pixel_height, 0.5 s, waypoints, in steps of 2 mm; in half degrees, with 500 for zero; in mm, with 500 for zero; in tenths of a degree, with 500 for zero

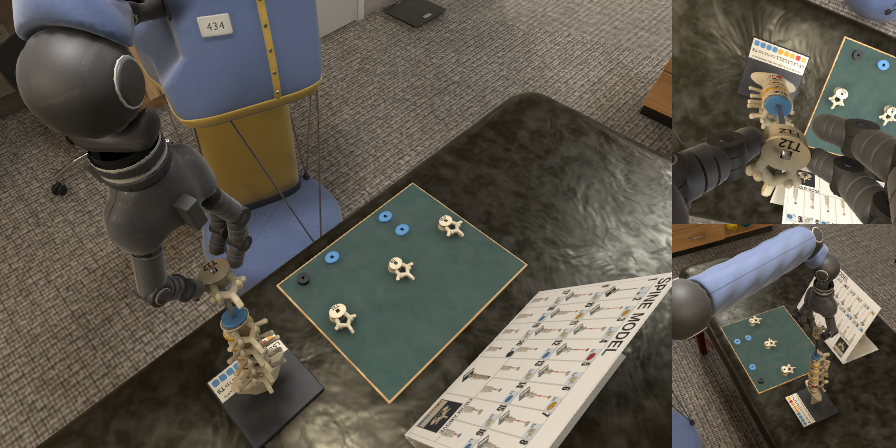R -161 452 285, 7 100 5, 53 -8 85, 34, tips 0 -27 177, 15 31 178, -15 28 180. Base. Camera 1551, -2 79 61, 100 3 0

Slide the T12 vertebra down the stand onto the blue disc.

R217291519487500488485t500506498i500500500m500491498 B500500500
